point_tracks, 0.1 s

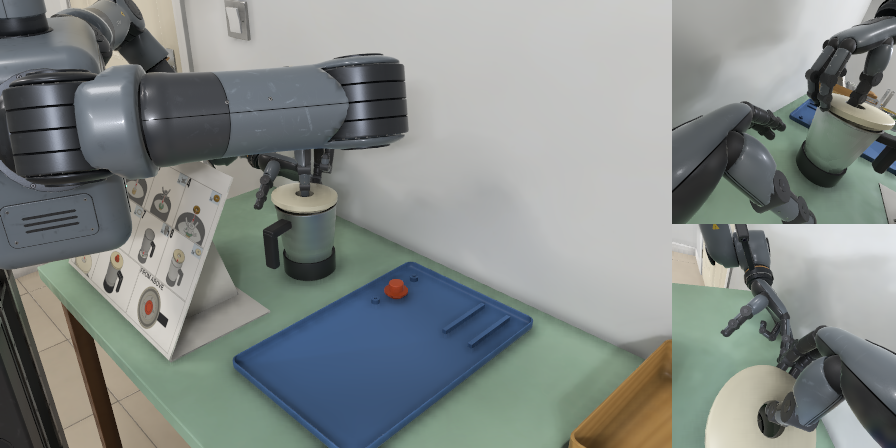R -53 -71 1160, -7 91 41, 13 -40 91, 37, tips 17 20 124, 26 74 125, 6 74 124, -14 43 57. L -99 -47 1275, 4 87 -49, -99 9 9, 96, tips 17 13 122, 29 -106 123, 6 -107 125, -13 -40 66. Base. Camera 618, -4 -89 -45
0: (310.5, 122.4, 1.111)
1: (304.2, 190.4, 1.134)
2: (309.4, 179.8, 1.186)
3: (0.017, 0.020, 0.124)
4: (0.026, 0.074, 0.125)
5: (0.006, 0.074, 0.124)
6: (-0.014, 0.043, 0.057)
10: (286.9, 152.8, 1.334)
11: (259.1, 202.9, 1.280)
12: (314.8, 197.6, 1.270)
13: (0.017, 0.013, 0.122)
14: (0.029, -0.106, 0.123)
15: (0.006, -0.107, 0.125)
16: (-0.013, -0.040, 0.066)
base: (0.000, 0.000, 0.000)

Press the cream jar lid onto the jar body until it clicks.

0: (310.7, 124.0, 1.112)
1: (305.1, 190.6, 1.142)
2: (308.9, 182.6, 1.181)
3: (0.018, 0.034, 0.121)
4: (0.025, 0.067, 0.124)
5: (0.006, 0.068, 0.123)
6: (-0.013, 0.043, 0.057)
10: (286.9, 152.8, 1.334)
11: (259.0, 203.0, 1.280)
12: (314.7, 197.7, 1.270)
13: (0.017, 0.014, 0.122)
14: (0.029, -0.105, 0.123)
